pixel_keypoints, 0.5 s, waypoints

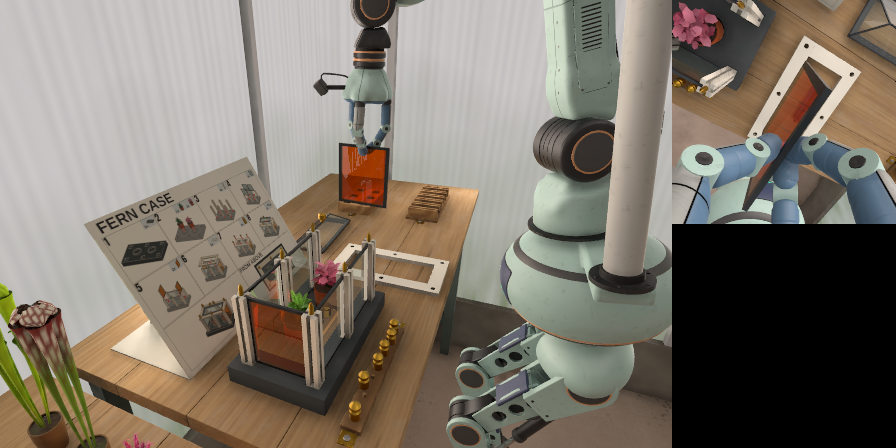R 58 -154 780, -2 90 43, 40 -38 83, 0, tips 0 -10 146, 6 4 145, -5 4 146. Base. Camera 504, -2 -91 -42

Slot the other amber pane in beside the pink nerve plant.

R508308397501413391509406415t500520488i477486482m522485481 B500500500
